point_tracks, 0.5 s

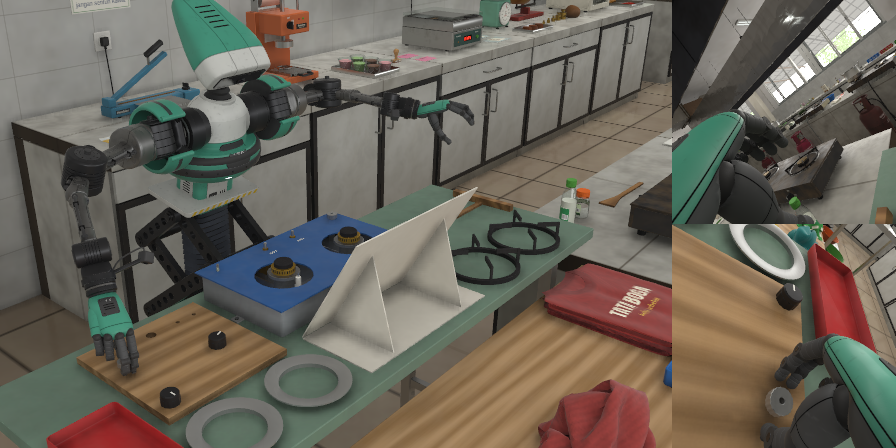R -416 268 1500, 0 92 40, 49 35 -80, 44, tips 15 17 124, 23 76 125, 6 76 125, -10 40 66, -21 40 59. L 364 -276 2261, 69 71 12, -69 59 43, 73, tips 15 -3 125, 21 -91 126, 4 -91 125, -12 -91 122, -27 -91 108. Base. Camera 872, 0 -92 -40
0: (116.5, 306.2, 1.452)
1: (119.2, 351.5, 1.525)
2: (127.8, 367.6, 1.474)
3: (0.015, 0.017, 0.124)
4: (0.023, 0.076, 0.125)
5: (0.006, 0.076, 0.125)
6: (-0.010, 0.040, 0.066)
7: (-0.021, 0.040, 0.059)
10: (430.6, 100.1, 2.246)
11: (446.1, 139.8, 2.281)
12: (469.9, 119.7, 2.241)
13: (0.015, -0.003, 0.125)
14: (0.021, -0.091, 0.126)
15: (0.004, -0.091, 0.125)
16: (-0.012, -0.091, 0.122)
17: (-0.027, -0.091, 0.108)
base: (0.000, 0.000, 0.000)

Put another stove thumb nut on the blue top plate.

0: (116.5, 306.1, 1.452)
1: (120.0, 353.1, 1.520)
2: (126.9, 365.8, 1.479)
3: (0.015, 0.025, 0.124)
4: (0.023, 0.070, 0.125)
5: (0.006, 0.070, 0.125)
7: (-0.021, 0.039, 0.059)
10: (430.6, 100.0, 2.247)
11: (446.1, 139.8, 2.281)
12: (469.8, 119.6, 2.241)
15: (0.004, -0.091, 0.126)
16: (-0.013, -0.091, 0.122)
17: (-0.027, -0.093, 0.107)
